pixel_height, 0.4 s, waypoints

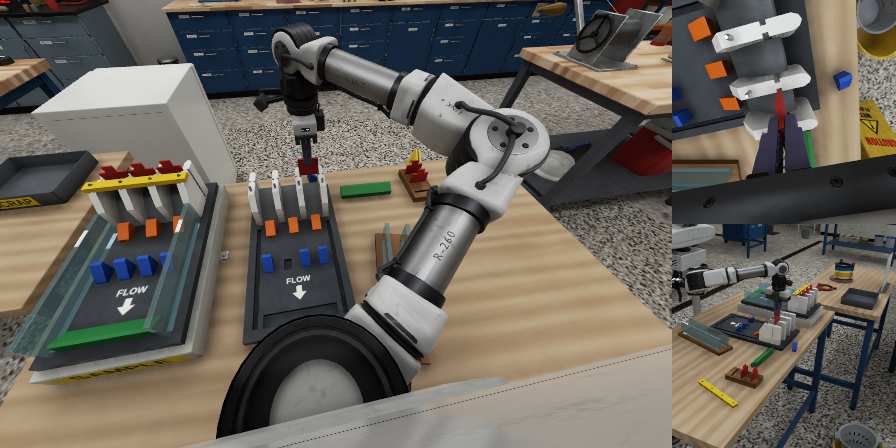R -72 340 483, -1 100 0, -17 -1 98, 4. Base. Head -10 52. Camera 509, 0 78 62, 100 0 0

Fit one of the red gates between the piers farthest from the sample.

R307159165500500500496
